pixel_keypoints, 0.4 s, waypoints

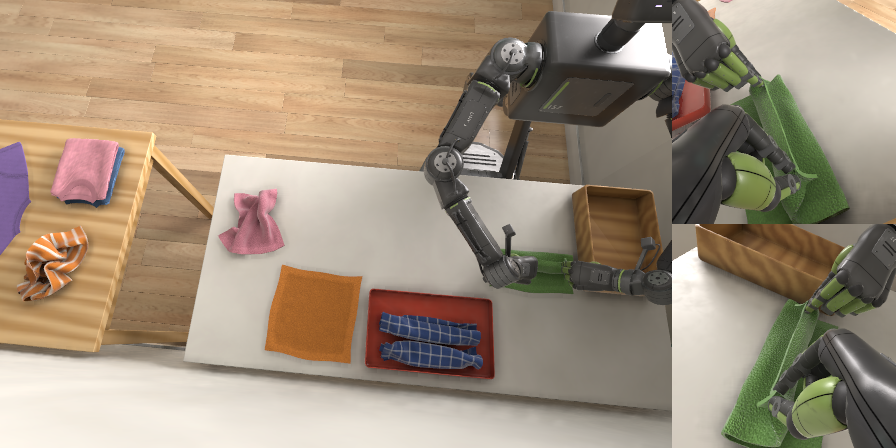R 509 103 1079, 3 -4 100, 100 9 -3, 0, tips 16 40 123, 17 55 125, 7 45 62, -10 43 56, -22 42 51. L 674 120 1075, 4 -3 100, 99 10 -3, 0, tips 15 -38 125, 16 -53 126, 6 -45 63, -10 -43 56, -22 -42 51. Base. Camera 1125, 0 -29 -96

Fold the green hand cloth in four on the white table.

R688578517664564515671565515t503527487i505472485m500500500r500499501l501500500 L751588517729576515719574515t505465482i507535481m500500500r500500500l500500500 B500500500
